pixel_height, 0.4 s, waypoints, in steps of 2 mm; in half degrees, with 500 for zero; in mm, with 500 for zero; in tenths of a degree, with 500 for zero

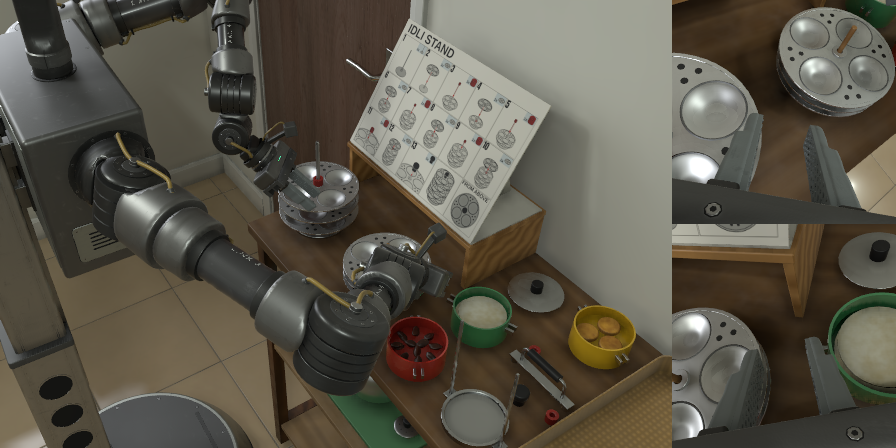R 182 987 998, 44 64 63, 82 0 -57, 34. L -54 953 1182, 72 69 -13, -19 0 -98, 34. Base. Camera 1962, 0 65 76, 100 0 0

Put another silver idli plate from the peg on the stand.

R433272488500500500500 L371243484498508494500 B500500500
